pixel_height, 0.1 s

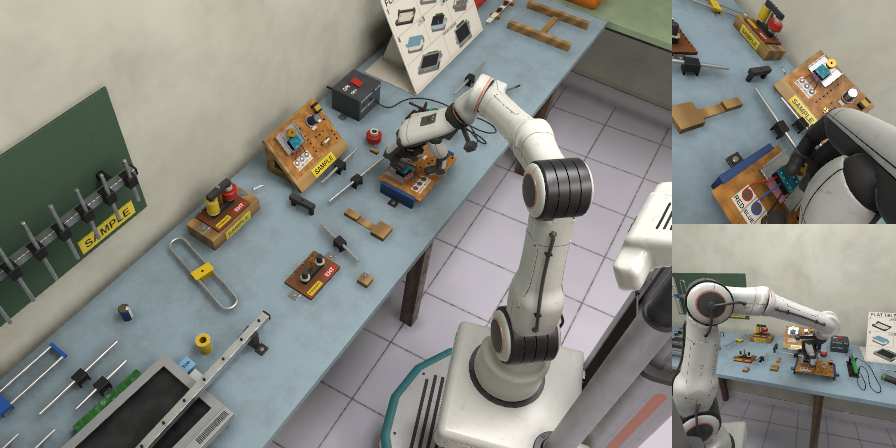R 207 1195 1141, -1 100 0, -97 -1 23, 28, tips 23 31 156, 24 97 156, 9 61 105, -14 57 94, -30 56 85. Base. Camera 1257, 0 78 63, 100 -1 0

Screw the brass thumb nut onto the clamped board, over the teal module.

R407170059499491499502t500500501i499505503m500501499r500500500l500500500 B500500500
